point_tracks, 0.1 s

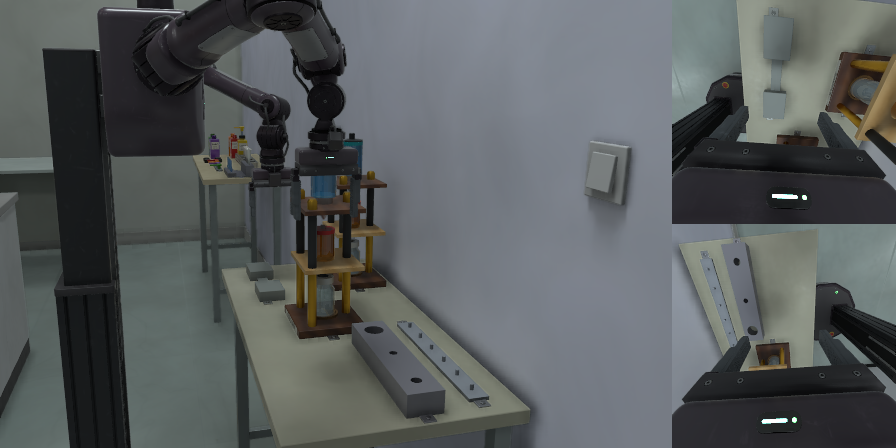R -19 -23 1201, -1 97 23, -96 5 -27, 100. L -176 -35 1767, -1 97 23, 96 -6 26, 101. Base. Camera 602, 1 -97 -23
0: (325.5, 147.6, 1.173)
1: (354.9, 209.4, 1.217)
2: (293.9, 212.3, 1.185)
10: (271.5, 167.7, 1.739)
11: (293.4, 209.3, 1.783)
12: (250.7, 211.5, 1.752)
base: (0.000, 0.000, 0.000)

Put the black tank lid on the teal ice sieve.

0: (325.5, 148.7, 1.170)
1: (355.2, 210.6, 1.214)
2: (293.9, 213.6, 1.182)
10: (271.6, 167.8, 1.740)
11: (293.4, 209.3, 1.784)
12: (250.8, 211.5, 1.752)
